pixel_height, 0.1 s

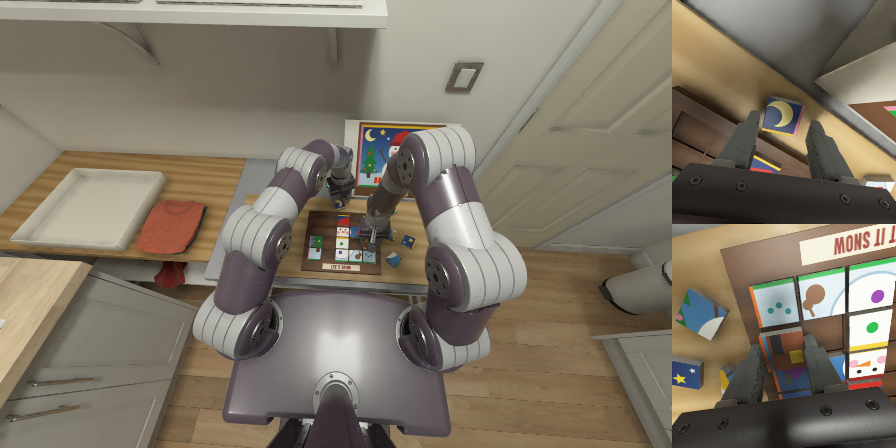R 121 715 354, 0 100 0, -100 0 6, 44. L 17 719 543, 0 100 0, 93 -1 37, 53. Base. Camera 774, 0 86 51, 100 0 0

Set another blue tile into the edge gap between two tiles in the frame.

R369241051500499500492 L339201042500507501500 B500500500
